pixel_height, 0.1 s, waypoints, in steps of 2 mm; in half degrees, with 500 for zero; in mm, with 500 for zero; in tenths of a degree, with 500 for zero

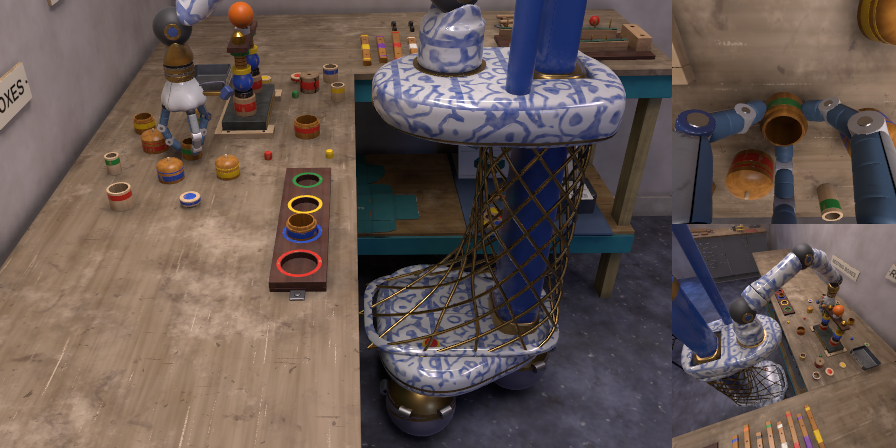R -322 647 1298, 0 100 0, -52 0 -85, 36, tips 0 -26 145, 22 13 145, -23 13 146. Base. Camera 1517, -1 55 83, 100 2 0

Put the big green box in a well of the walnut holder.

R191139440500499500485t500524488i471483481m530482481 B500500500
